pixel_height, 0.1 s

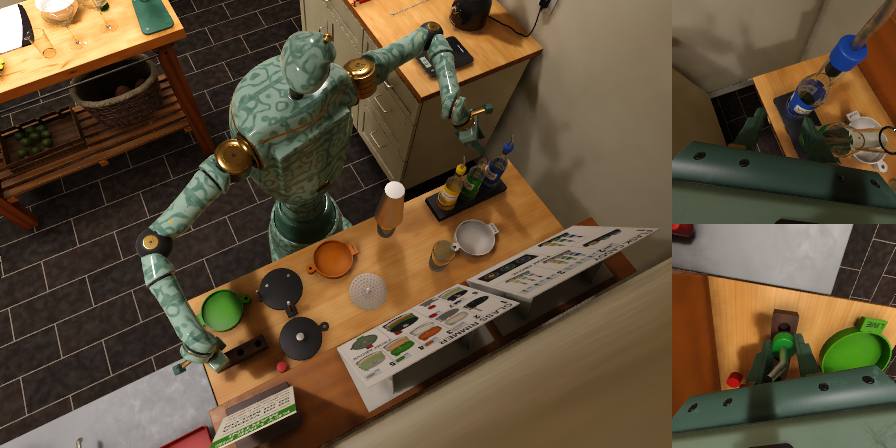R -358 1353 213, 0 100 1, -75 0 66, 29. L 502 1242 921, 63 77 -8, -14 1 -99, 51. Base. Camera 1444, 0 90 44, 100 0 0

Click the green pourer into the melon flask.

R217357090500500500472 L480142201 B500500500
